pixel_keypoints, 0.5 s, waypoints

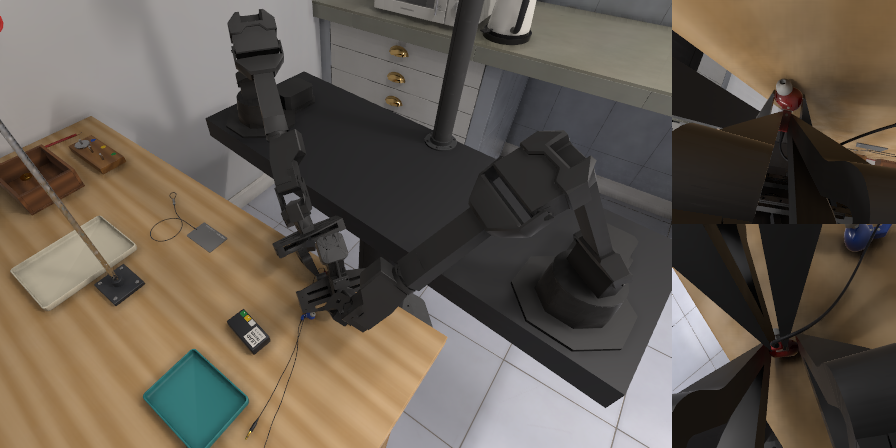R -24 107 820, 33 90 27, -88 40 -25, 19. L -20 104 798, -27 -18 95, -94 28 -21, 5. Camera 688, -2 -68 -73

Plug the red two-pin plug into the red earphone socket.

R468497500494569499481578501 L506604500481578498498569502
